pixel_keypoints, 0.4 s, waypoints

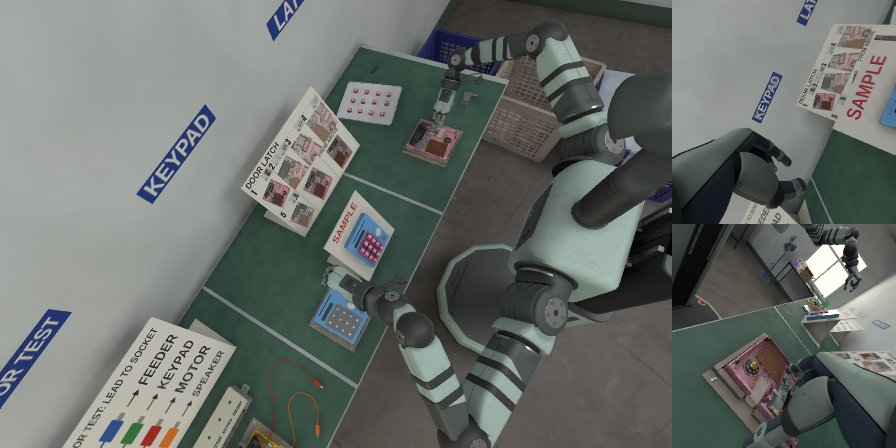R 387 -374 1203, 13 44 89, -49 81 -33, 60, tips 13 -10 103, 13 88 104, 5 36 62, -9 34 55. L -6 141 830, -34 24 91, 73 68 9, 11, tips 13 -23 104, 12 -56 105, 5 -36 62, -8 -34 55. Base. Camera 1093, -19 -36 -91

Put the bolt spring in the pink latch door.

R620304478614331480604347490t500513495i500486493m500500500r500500500 L515575500500587499493577500t500500500i500500500m500500500r500500500 B500500500
